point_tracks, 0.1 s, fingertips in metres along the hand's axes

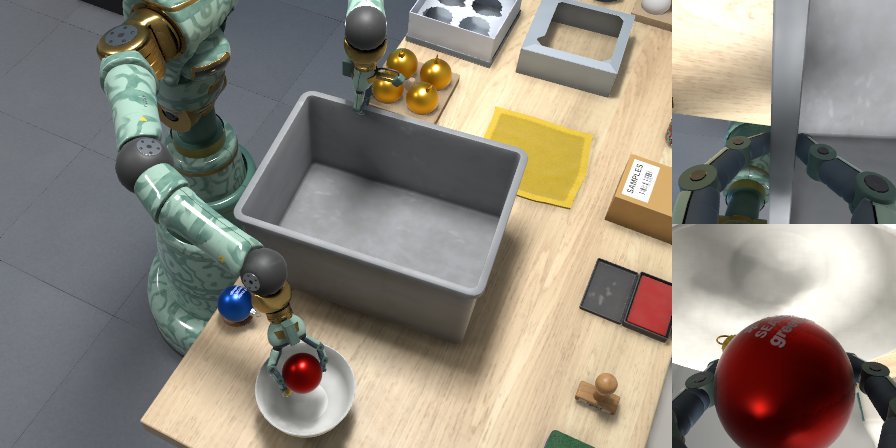R -49 224 1145, 31 91 29, 88 -38 27, 53, tips 0 -32 96, 0 31 97. L 47 -199 1325, 1 58 81, -38 75 -54, 6, tips 0 9 96, 0 -8 96. Camera 2036, -1 -59 -81
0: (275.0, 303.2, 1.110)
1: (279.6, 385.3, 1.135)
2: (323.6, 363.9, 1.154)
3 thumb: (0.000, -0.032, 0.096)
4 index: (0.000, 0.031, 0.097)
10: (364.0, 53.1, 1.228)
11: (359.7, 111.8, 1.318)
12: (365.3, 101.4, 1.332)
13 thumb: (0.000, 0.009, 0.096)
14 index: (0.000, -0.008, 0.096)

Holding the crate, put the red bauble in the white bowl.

0: (275.2, 311.9, 1.130)
1: (284.4, 390.2, 1.156)
2: (318.7, 373.3, 1.172)
3 thumb: (0.000, -0.020, 0.095)
4 index: (0.000, 0.012, 0.095)
10: (364.0, 52.3, 1.226)
11: (360.3, 109.8, 1.318)
12: (364.6, 102.0, 1.329)
13 thumb: (0.000, -0.019, 0.074)
14 index: (0.000, 0.028, 0.052)
